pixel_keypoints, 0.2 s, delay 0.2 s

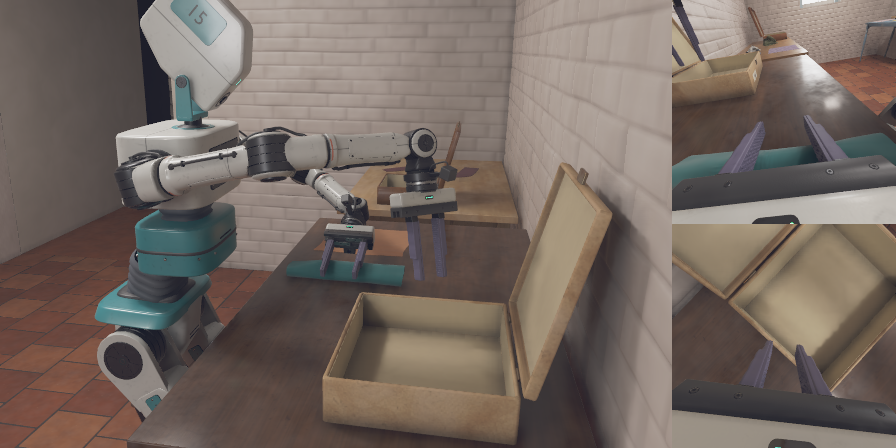R 191 98 1244, 11 99 4, -92 11 -38, 40. L 8 118 1531, -20 60 -77, -98 -6 21, 69. Base. Camera 1416, 0 -96 -28

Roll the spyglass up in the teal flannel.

R587483500 L516509534491549536525553536
